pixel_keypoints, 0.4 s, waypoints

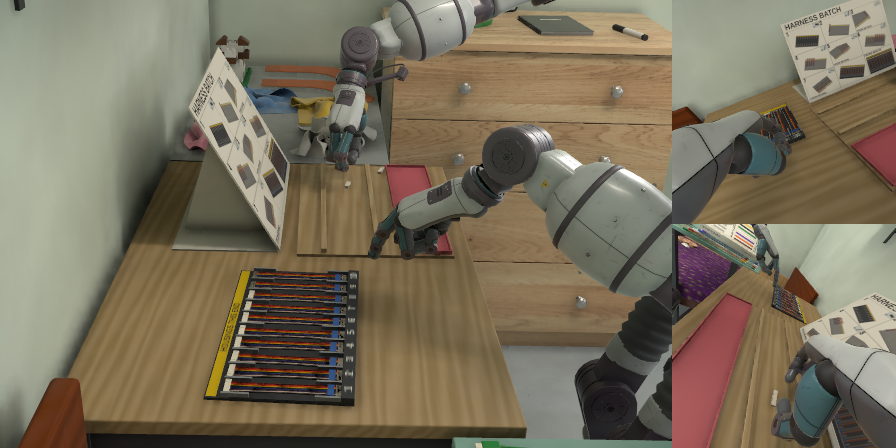R 22 -117 1788, -3 92 38, -34 35 -87, 15, tips 24 33 133, 25 83 135, 9 54 92. L 138 58 1349, 0 77 64, 100 2 -2, 0, tips 44 -96 117, 40 -136 150, 7 -50 81. Base. Camera 697, 3 -91 -42

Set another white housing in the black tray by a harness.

R512342504513420505506430502t500500500i500500500m500500500 L591464501592553500580553500t500500500i500500500m500500500 B500500500
